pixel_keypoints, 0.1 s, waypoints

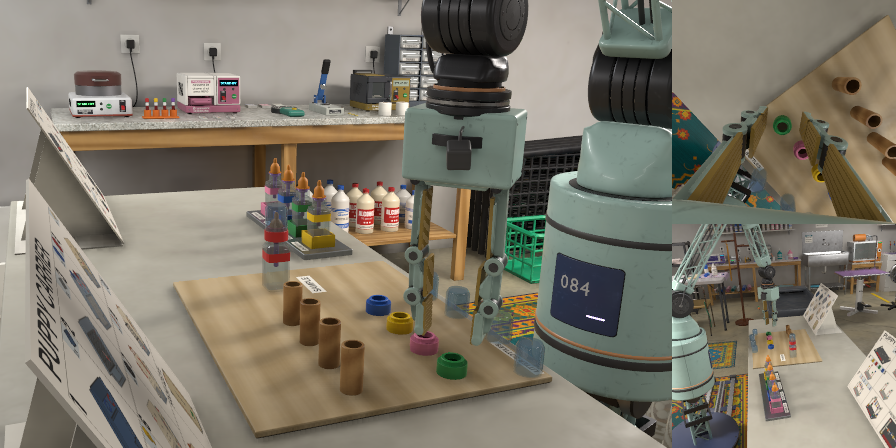R 135 107 844, -3 96 26, -92 -13 36, 53. Base. Camera 418, 3 -96 -26

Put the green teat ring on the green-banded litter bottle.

R624523542646672541588656541 B500500500
